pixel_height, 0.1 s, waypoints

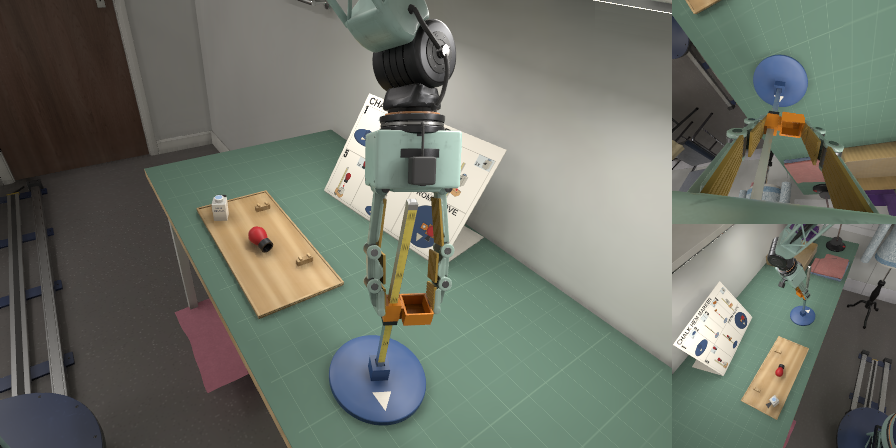R 131 443 423, 5 88 -47, 99 0 10, 69. Camera 640, 3 60 80, 100 -6 0

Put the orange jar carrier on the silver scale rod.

R405296195501501499517
